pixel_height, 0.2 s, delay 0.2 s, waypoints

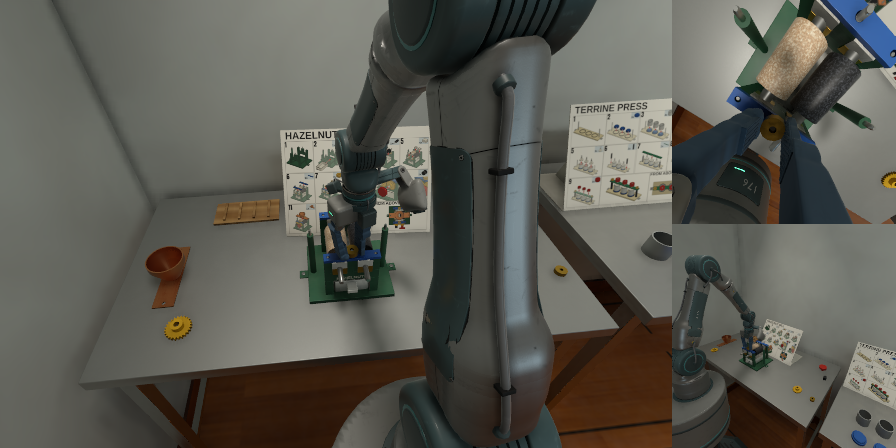R 35 558 536, 0 100 0, 89 0 45, 27. Base. Camera 713, -1 67 74, 100 2 0

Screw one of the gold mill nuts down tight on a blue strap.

R356247155500499500511 B500500500
